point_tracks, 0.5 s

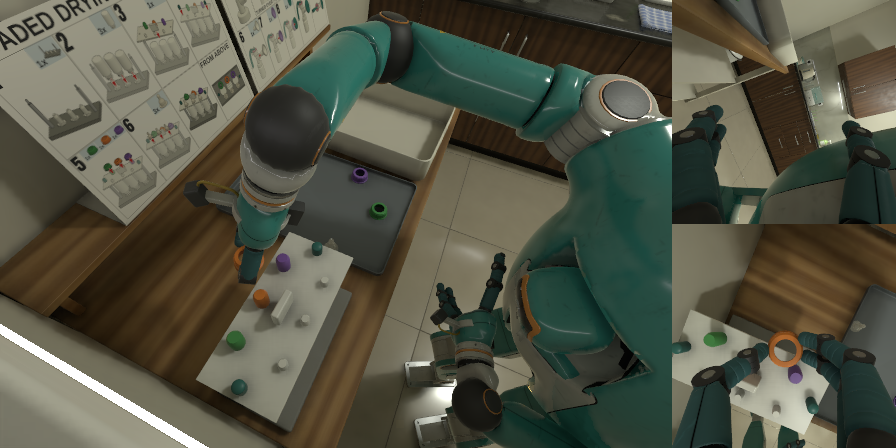R -126 44 461, -36 54 76, -5 -83 56, 32, tips 0 -25 145, 12 23 146, -12 26 146. L 267 107 650, 23 -72 66, 43 -53 -73, 126, tips 0 75 145, 12 -74 147, -12 -74 147. Base. Camera 630, 4 -57 -82
0: (262.1, 204.9, 0.370)
1: (244.1, 270.9, 0.447)
2: (247.8, 238.4, 0.476)
3: (0.000, -0.025, 0.145)
4: (0.012, 0.023, 0.146)
5: (-0.012, 0.026, 0.146)
10: (471.8, 333.0, 0.571)
11: (497.9, 260.1, 0.597)
12: (444.0, 290.3, 0.704)
13: (0.000, 0.075, 0.145)
14: (0.012, -0.074, 0.147)
15: (-0.012, -0.074, 0.147)
base: (0.000, 0.000, 0.000)

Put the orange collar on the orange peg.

0: (276.2, 246.9, 0.352)
1: (254.8, 301.1, 0.434)
2: (258.7, 275.3, 0.455)
3: (0.000, -0.020, 0.144)
4: (0.012, 0.021, 0.145)
5: (-0.012, 0.020, 0.145)
10: (471.8, 333.1, 0.571)
11: (497.9, 260.2, 0.597)
12: (444.0, 290.3, 0.704)
